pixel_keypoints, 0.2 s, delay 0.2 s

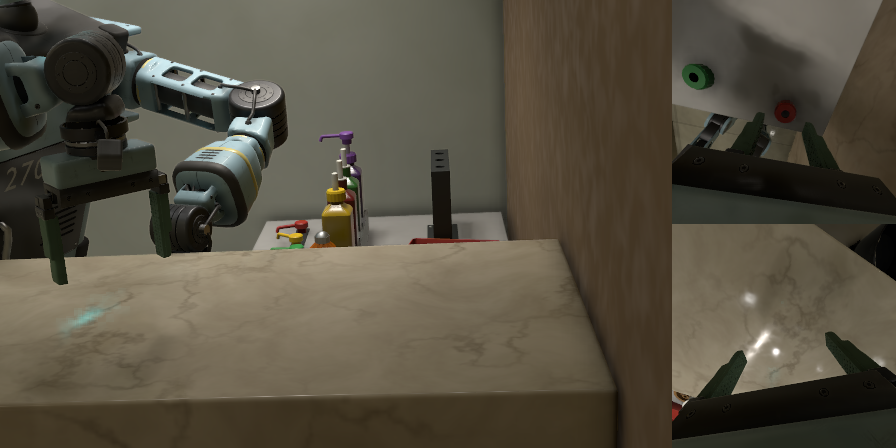R -243 37 1129, 7 95 30, -82 22 -53, 110. L -212 203 1597, 8 95 30, -7 31 -95, 54. Base. Camera 705, -7 -95 -29

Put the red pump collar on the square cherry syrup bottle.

R262390500 L357609505361733504370702504 B500500500
